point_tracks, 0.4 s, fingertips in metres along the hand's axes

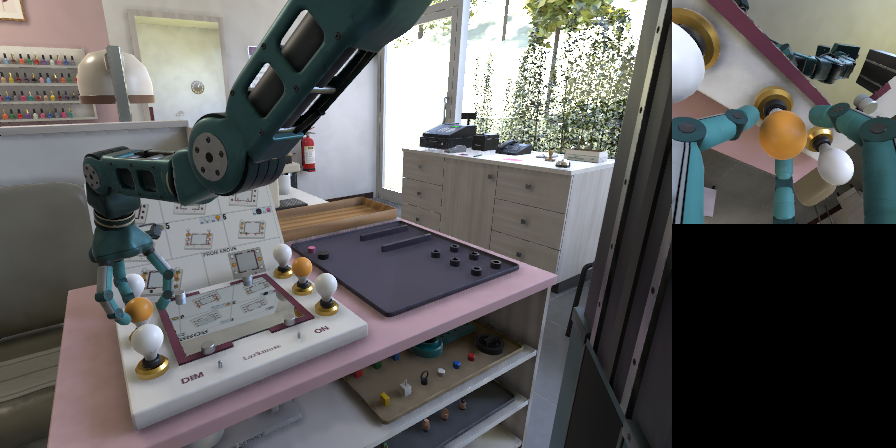R -343 146 667, 21 97 13, 71 -6 -70, 52, tips 0 -34 152, 30 17 152, -30 17 152. Base. Camera 427, -2 -95 -30
0: (118.7, 240.7, 0.651)
1: (131.2, 305.1, 0.692)
2: (145.9, 309.0, 0.641)
3 thumb: (0.000, -0.034, 0.152)
4 index: (0.030, 0.017, 0.152)
5 middle: (-0.030, 0.017, 0.152)
base: (0.000, 0.000, 0.000)

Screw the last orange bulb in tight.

0: (118.7, 240.7, 0.651)
1: (132.1, 305.4, 0.689)
2: (144.8, 308.8, 0.645)
3 thumb: (0.000, -0.028, 0.152)
4 index: (0.027, 0.015, 0.152)
5 middle: (-0.026, 0.015, 0.152)
